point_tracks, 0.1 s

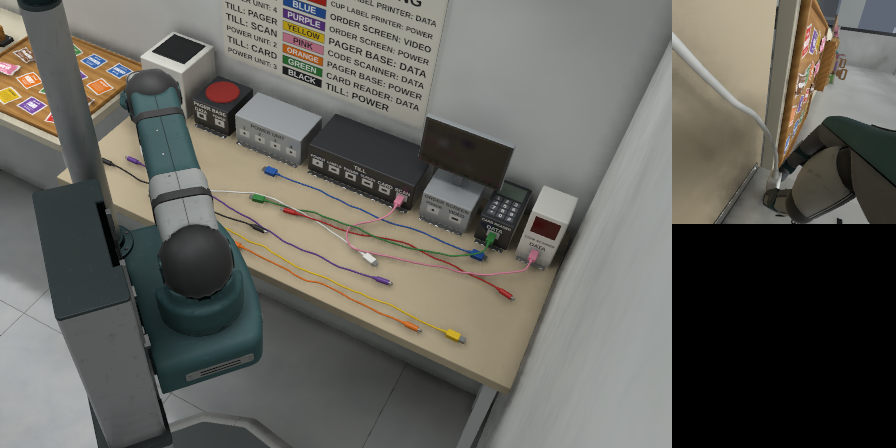R -479 -316 1794, 28 -19 94, -92 -32 21, 4, tips 15 34 124, 16 61 125, 7 45 63. Base. Camera 2039, 6 -67 -74
0: (123.5, 102.1, 1.681)
1: (153.9, 102.4, 1.791)
2: (145.9, 99.7, 1.796)
3: (0.015, 0.034, 0.124)
4: (0.016, 0.061, 0.125)
5: (0.007, 0.045, 0.063)
base: (0.000, 0.000, 0.000)

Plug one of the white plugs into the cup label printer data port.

0: (125.0, 101.1, 1.684)
1: (154.5, 101.2, 1.795)
2: (147.9, 99.0, 1.799)
3: (0.016, 0.047, 0.120)
4: (0.017, 0.050, 0.121)
5: (0.007, 0.044, 0.064)
